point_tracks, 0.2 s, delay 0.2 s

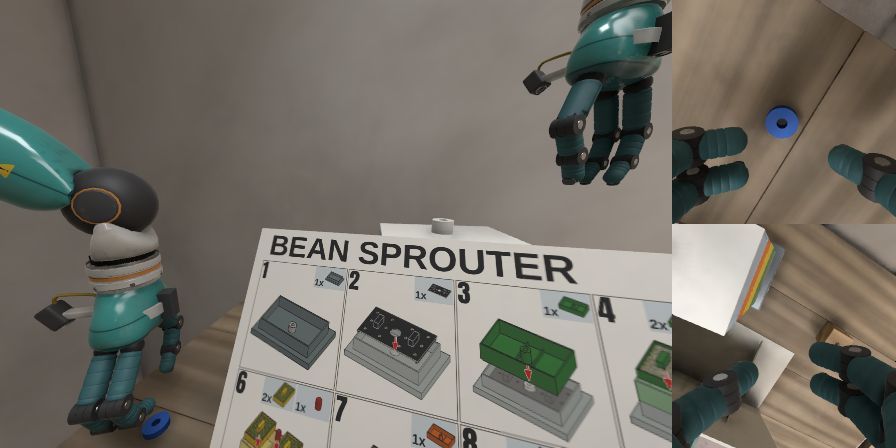R 286 -62 254, 0 98 19, 95 -6 31, 33, tips 0 -26 145, 12 24 147, -12 25 147. L -229 208 278, 0 98 20, -18 -20 96, 47, tips 0 36 135, 12 -29 131, -12 -28 131. Base. Camera 312, 0 -98 -20
0: (612.2, 49.4, 0.231)
1: (572.5, 168.5, 0.246)
2: (600.2, 169.2, 0.263)
3: (0.000, -0.026, 0.145)
4: (0.012, 0.024, 0.147)
5: (-0.012, 0.025, 0.147)
10: (133.4, 302.4, 0.254)
11: (165.9, 368.1, 0.311)
12: (132.1, 418.3, 0.246)
13: (0.000, 0.036, 0.135)
14: (0.012, -0.029, 0.131)
15: (-0.012, -0.028, 0.131)
base: (0.000, 0.000, 0.000)

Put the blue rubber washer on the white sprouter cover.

0: (611.8, 49.5, 0.231)
1: (572.3, 168.5, 0.246)
2: (600.0, 169.2, 0.263)
3: (0.000, -0.025, 0.145)
4: (0.012, 0.025, 0.146)
10: (133.0, 309.5, 0.255)
11: (164.4, 375.9, 0.308)
12: (133.2, 422.9, 0.249)
13: (0.000, 0.031, 0.130)
14: (0.012, -0.027, 0.131)
15: (-0.012, -0.027, 0.131)
